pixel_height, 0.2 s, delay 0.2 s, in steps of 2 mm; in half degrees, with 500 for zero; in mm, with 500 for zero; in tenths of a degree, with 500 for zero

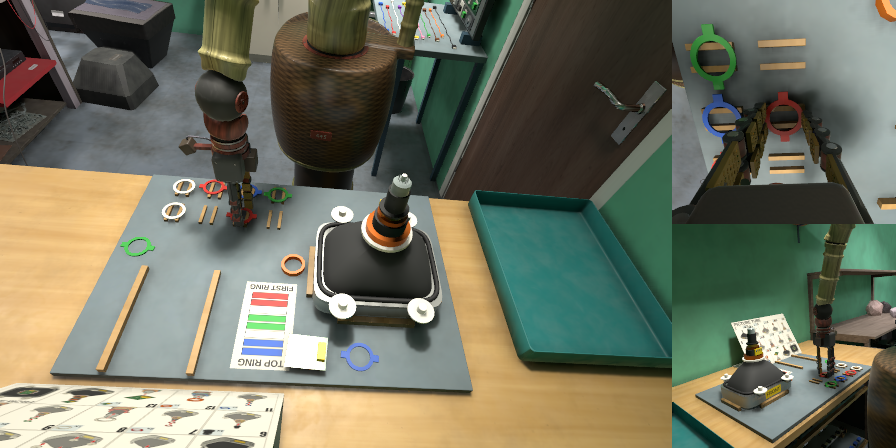R -155 596 545, 1 100 0, -1 0 -100, 42. Base. Camera 1400, 8 75 66, 99 -10 0

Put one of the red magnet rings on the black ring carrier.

R240207405500500500492
